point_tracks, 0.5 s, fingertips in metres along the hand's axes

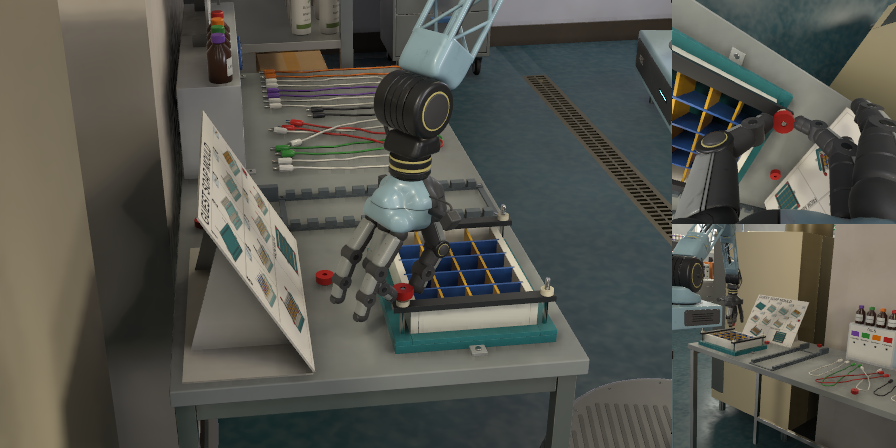R 99 89 1502, -2 91 41, -83 21 -51, 25, tips 0 -26 175, 30 96 176, 0 23 177, -30 95 176. Base. Camera 1736, -2 -90 -44
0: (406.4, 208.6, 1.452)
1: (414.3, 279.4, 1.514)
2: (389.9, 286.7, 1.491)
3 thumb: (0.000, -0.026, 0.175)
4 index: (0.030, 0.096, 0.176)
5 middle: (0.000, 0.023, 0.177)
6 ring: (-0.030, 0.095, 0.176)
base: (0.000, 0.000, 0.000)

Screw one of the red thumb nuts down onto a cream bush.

0: (406.8, 209.6, 1.448)
1: (411.3, 284.6, 1.498)
2: (392.3, 279.6, 1.509)
3 thumb: (0.000, -0.012, 0.170)
4 index: (0.030, 0.095, 0.177)
5 middle: (0.000, 0.002, 0.169)
6 ring: (-0.030, 0.094, 0.176)
